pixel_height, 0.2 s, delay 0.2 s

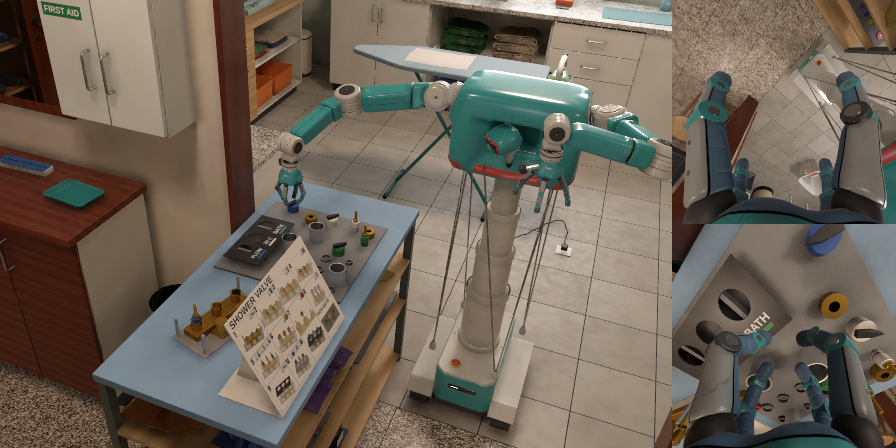R -132 1207 1973, -1 100 0, 93 1 -36, 40, tips 0 -27 123, 26 0 123, 0 27 123, -27 0 123. L 610 957 1603, 0 100 0, -92 0 40, 126, tips 0 73 123, 73 0 123, 0 -73 123, -73 0 123. Base. Camera 1348, 1 55 83, 100 -2 0

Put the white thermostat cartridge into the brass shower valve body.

R312200135500500500499i499500500m500500500r500500500 L541196391
